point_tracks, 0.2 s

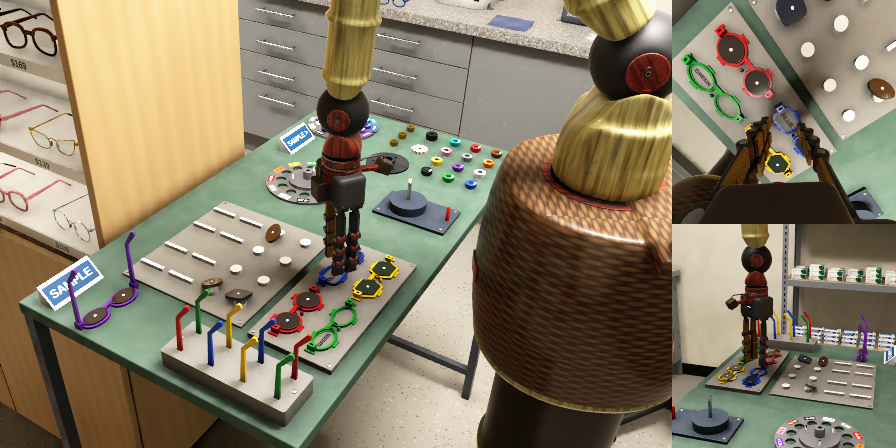R 2 55 1183, -3 83 55, -43 -51 74, 42. Base. Camera 754, 3 -83 -55
0: (338.6, 196.2, 1.116)
1: (344.0, 263.5, 1.160)
2: (328.9, 244.4, 1.206)
base: (0.000, 0.000, 0.000)

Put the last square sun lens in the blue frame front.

0: (320.0, 198.2, 1.110)
1: (324.2, 266.4, 1.151)
2: (314.8, 246.2, 1.201)
